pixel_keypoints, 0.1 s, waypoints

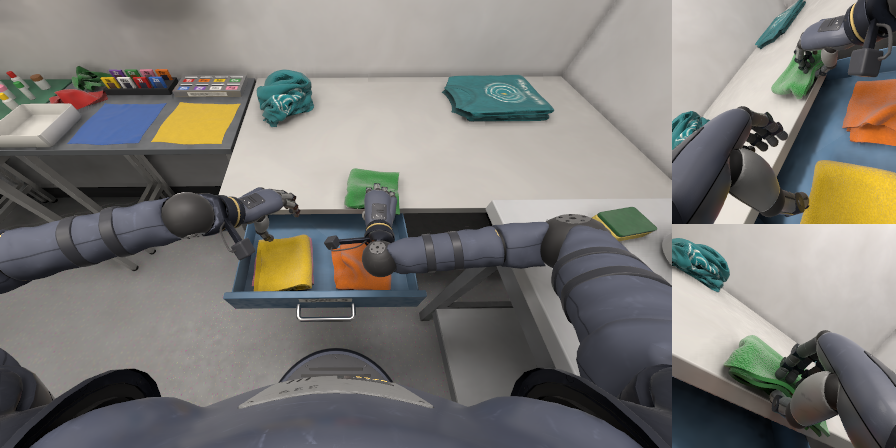R 94 -55 677, 6 -10 99, 8 -99 -11, 16, tips 16 35 122, 21 64 124, 4 67 124, -12 64 122, -28 66 109. L -128 0 587, 14 42 90, -65 72 -23, 68, tips 15 -5 125, 21 -88 125, 4 -88 125, -13 -89 122, -27 -87 110. Base. Head 0 56. Camera 1375, 0 -56 -83

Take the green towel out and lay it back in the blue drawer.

R537467496532476496533462499t501506499i500497500m500498500l500498500 L425461499432521498459478501i500501500m500500500r500500500l499496499 E500498
